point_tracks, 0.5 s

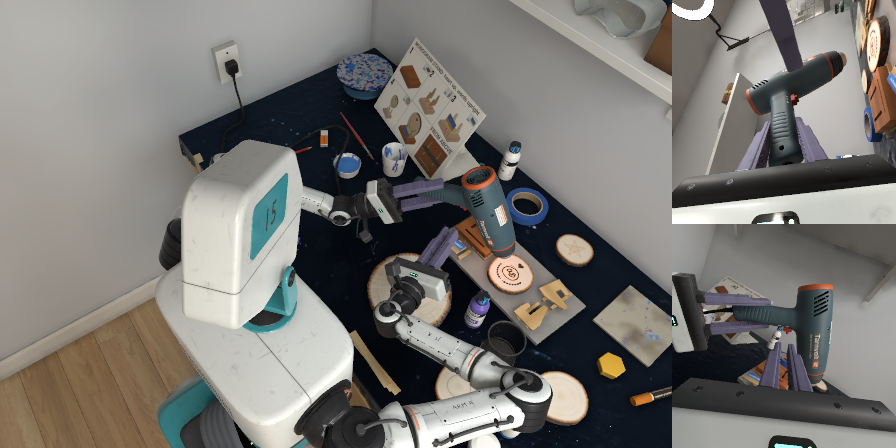R 259 25 1256, 57 -66 49, 77 23 -59, 12. L 249 -79 1295, 91 -18 -38, 41 52 75, 42. Base. Camera 1197, 0 -59 -81
0: (422.1, 270.7, 1.198)
1: (441.9, 232.2, 1.265)
2: (454.3, 235.6, 1.246)
10: (392.2, 199.2, 1.341)
11: (443.9, 196.7, 1.318)
12: (436.8, 181.8, 1.272)
base: (0.000, 0.000, 0.000)

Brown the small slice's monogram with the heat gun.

0: (422.1, 270.7, 1.197)
1: (441.9, 232.1, 1.265)
2: (454.3, 235.5, 1.246)
10: (394.2, 197.9, 1.343)
11: (445.3, 193.7, 1.316)
12: (438.9, 181.0, 1.277)
